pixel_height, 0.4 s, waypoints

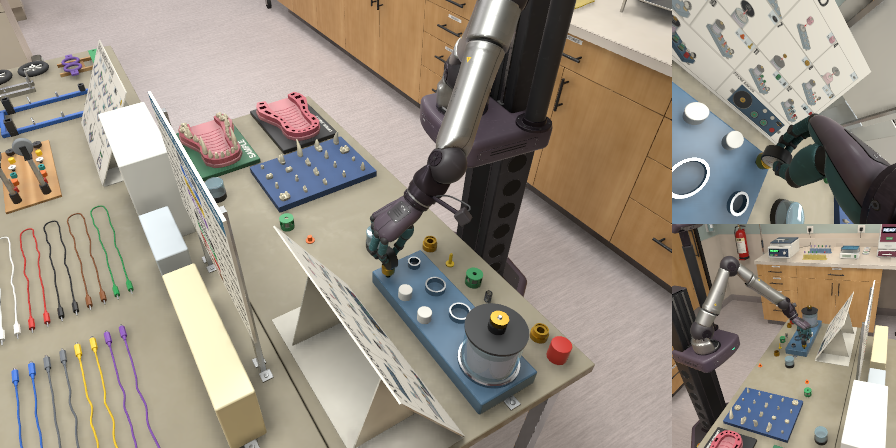R 77 809 783, -10 98 15, -87 -1 -50, 13, tips 15 33 124, 23 60 125, 6 60 125, -10 43 56, -22 41 51. Base. Camera 923, -3 67 74, 100 5 0

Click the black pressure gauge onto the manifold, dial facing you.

R388256105500500500488t501521492i498490496m500490496r500500500l501499501 B500500500
